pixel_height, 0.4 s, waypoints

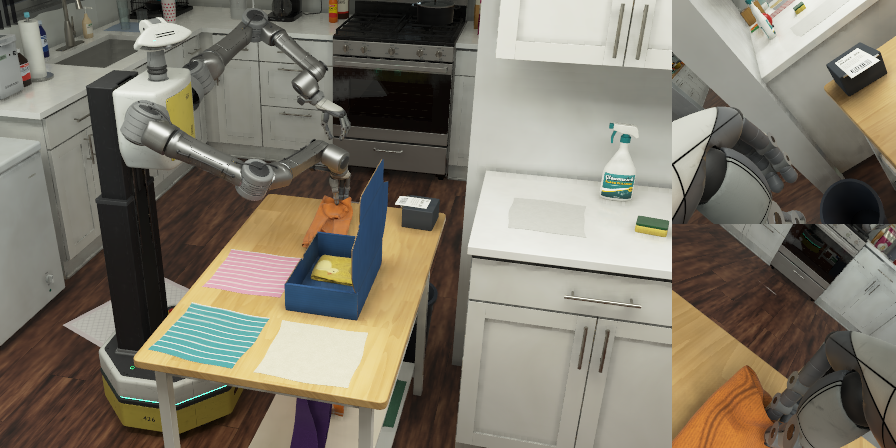R 5 1193 2564, 0 100 0, 20 1 98, 1, tips 16 38 135, 25 54 136, 7 56 136, -11 51 131. L -2 1034 2796, 9 100 -2, -97 9 21, 26, tips 15 -29 134, 25 -72 136, 7 -72 135, -11 -72 131. Base. Camera 1245, 0 45 89, 100 0 0

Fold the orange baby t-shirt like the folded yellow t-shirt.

R337195059500500500499t502515495i498492497m499494498r500501500 L335135211t500500500i500500500m500500500r500500500 B500500500
